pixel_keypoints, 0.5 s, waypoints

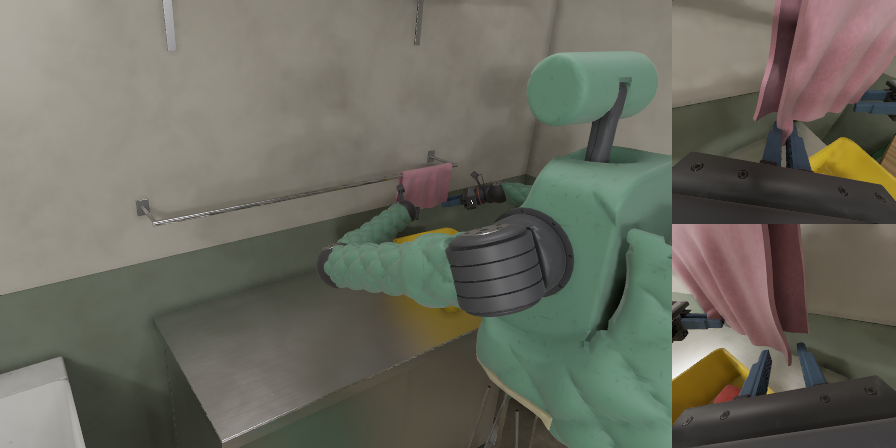R 437 -86 2009, -92 18 35, 27 -38 89, 36. L 258 -49 1911, 14 -6 99, 99 9 -13, 7. Base. Camera 948, 3 -92 -40

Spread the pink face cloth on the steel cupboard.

R637457500607469504607464496 L566481500569480501565480500
